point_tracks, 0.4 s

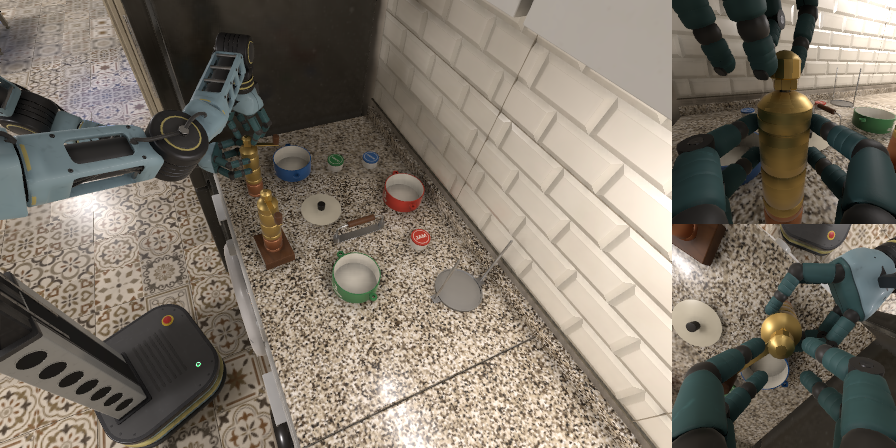R -228 -240 933, -5 60 80, -88 -40 24, 33, tips 18 -25 131, 19 24 131, -19 24 131, -19 -24 131. L -245 -182 980, 100 3 4, 0 79 -61, 40, tips 18 28 130, 19 -28 130, -19 -28 131, -19 28 131. Base. Camera 813, 5 -61 -79
0: (241.8, 91.7, 0.837)
1: (257.1, 135.9, 0.926)
2: (240.7, 129.1, 0.939)
3: (0.018, -0.025, 0.131)
4: (0.019, 0.024, 0.131)
5: (-0.019, 0.024, 0.131)
6: (-0.019, -0.024, 0.131)
10: (203.5, 156.2, 0.975)
11: (245.6, 165.2, 0.962)
12: (248.8, 150.5, 0.998)
13: (0.018, 0.028, 0.130)
14: (0.019, -0.028, 0.130)
15: (-0.019, -0.028, 0.131)
16: (-0.019, 0.028, 0.131)
base: (0.000, 0.000, 0.000)

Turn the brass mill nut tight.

0: (234.6, 91.1, 0.837)
1: (251.8, 129.5, 0.940)
2: (232.5, 134.7, 0.923)
10: (203.7, 157.3, 0.978)
11: (246.1, 164.6, 0.970)
12: (248.5, 153.5, 0.998)
13: (0.018, 0.004, 0.123)
14: (0.020, 0.011, 0.112)
15: (-0.018, 0.011, 0.111)
16: (-0.018, -0.011, 0.113)
